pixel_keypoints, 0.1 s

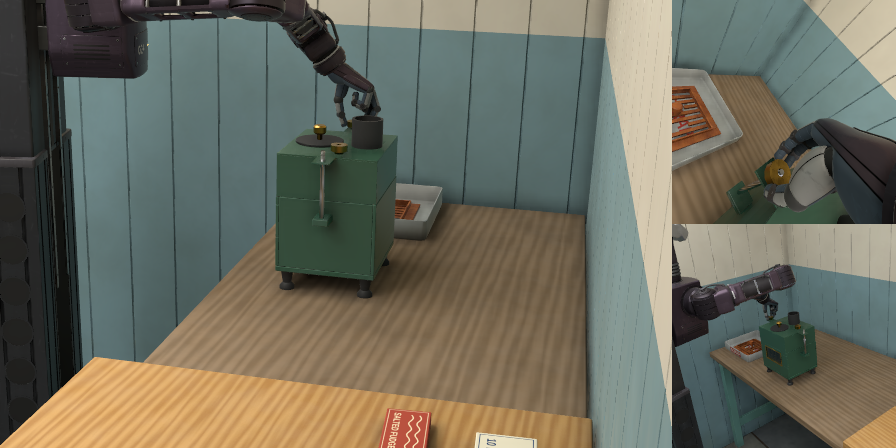R 37 -199 2002, -2 95 30, 99 -2 15, 27, tips 12 19 104, 20 58 105, 5 58 105, -9 36 47, -18 35 43. Base. Camera 683, 3 -95 -30

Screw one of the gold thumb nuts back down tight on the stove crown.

R520252500505347495531344505t500494500i500505500m500507500r500500503l500498502 B500500500
